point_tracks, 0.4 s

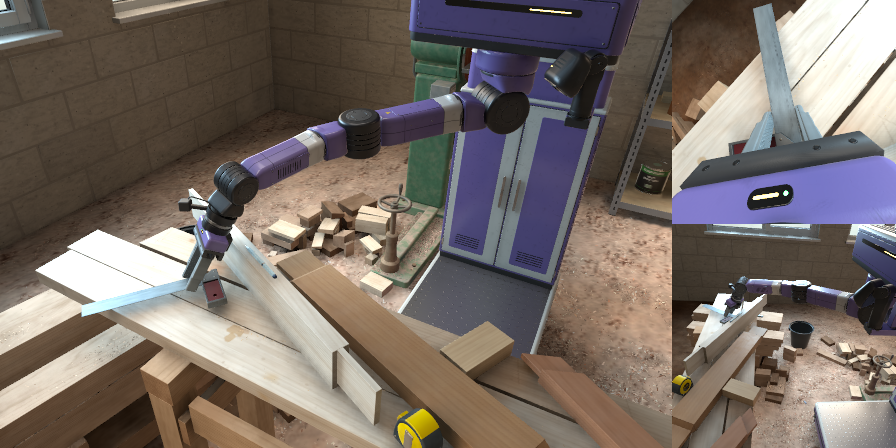R -336 129 1172, -47 83 31, -38 -50 78, 39. Camera 781, 1 -84 -54
0: (209.8, 236.1, 1.135)
1: (191.6, 286.2, 1.149)
2: (187.7, 271.3, 1.195)

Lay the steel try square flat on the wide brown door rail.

0: (207.6, 217.1, 1.105)
1: (187.2, 263.4, 1.136)
2: (186.3, 258.3, 1.152)
